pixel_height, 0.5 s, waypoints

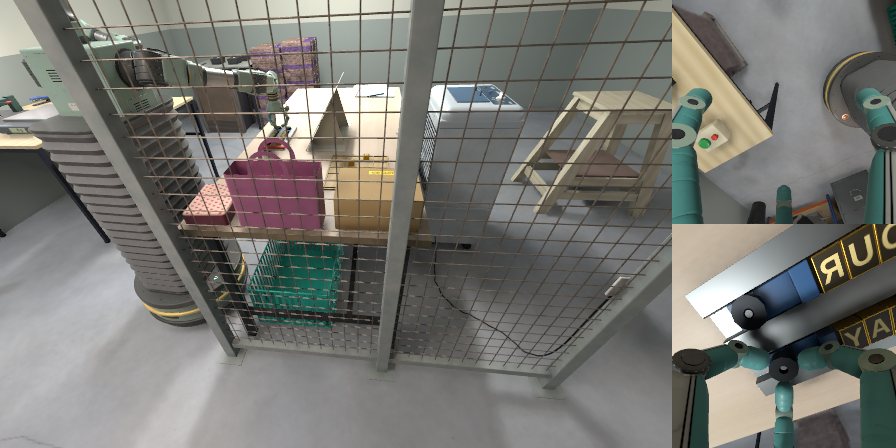R -346 550 1551, 0 100 0, -90 0 -43, 30, tips 0 -23 133, 20 11 132, -20 12 132. L -1179 309 1585, 0 100 0, 99 0 -17, 142, tips 0 82 147, 71 -41 147, -71 -41 147. Base. Camera 579, -3 63 78, 100 5 0

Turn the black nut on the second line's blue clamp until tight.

R278127029500355501499t500500500i500500501m499500500 L112086270 B500500500
